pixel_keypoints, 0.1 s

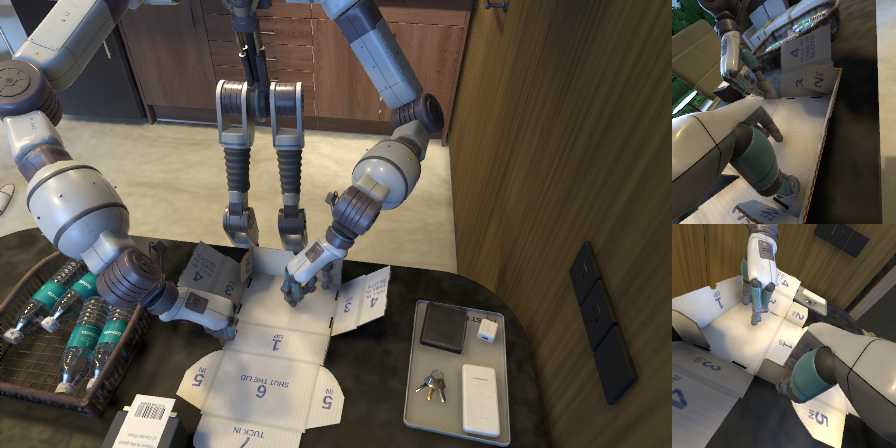R -248 234 1009, 3 62 78, 98 12 -13, 0, tips 21 49 152, 25 67 154, 9 54 84. L -64 161 1107, 0 71 70, 83 -39 39, 46, tips 22 -12 154, 21 -103 154, 8 -54 91. Base. Camera 910, 0 -72 -70

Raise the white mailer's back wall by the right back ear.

R372611498381651498390653498t502514495i503487495m500500496 L471556513486595513460615511t499501500i501498500m500500500 B500500500
